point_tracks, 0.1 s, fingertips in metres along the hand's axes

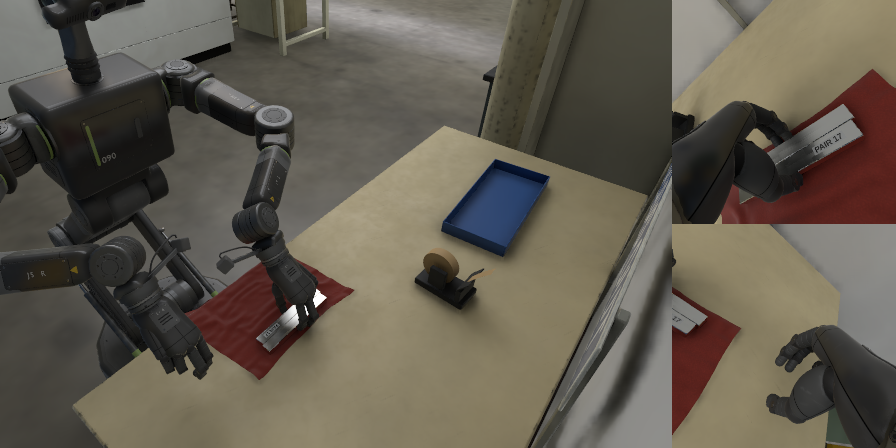R -259 243 811, 0 76 64, 78 41 -48, 36, tips 15 21 125, 24 72 125, 6 72 125, -10 40 66, -21 39 60. L -90 197 967, -2 76 65, -78 -41 47, 40, tips 15 -18 125, 24 -73 126, 6 -73 125, -10 -43 56, -22 -42 51. Base. Camera 1592, 0 -76 -64
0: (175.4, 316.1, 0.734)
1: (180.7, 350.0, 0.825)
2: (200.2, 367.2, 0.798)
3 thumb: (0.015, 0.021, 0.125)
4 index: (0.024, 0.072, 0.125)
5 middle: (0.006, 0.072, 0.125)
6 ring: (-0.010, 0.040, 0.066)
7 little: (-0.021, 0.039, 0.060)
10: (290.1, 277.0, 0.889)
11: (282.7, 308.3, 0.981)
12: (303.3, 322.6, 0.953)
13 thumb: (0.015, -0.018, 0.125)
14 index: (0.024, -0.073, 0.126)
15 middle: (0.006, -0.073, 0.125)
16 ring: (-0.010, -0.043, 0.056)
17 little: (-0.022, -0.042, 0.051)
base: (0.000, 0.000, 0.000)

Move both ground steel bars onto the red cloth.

0: (175.2, 315.4, 0.734)
1: (180.4, 349.4, 0.825)
2: (200.0, 366.7, 0.798)
7 little: (-0.021, 0.039, 0.059)
10: (289.9, 276.9, 0.890)
11: (282.1, 308.1, 0.982)
12: (303.3, 322.7, 0.954)
13 thumb: (0.015, -0.018, 0.124)
14 index: (0.024, -0.074, 0.126)
15 middle: (0.006, -0.074, 0.125)
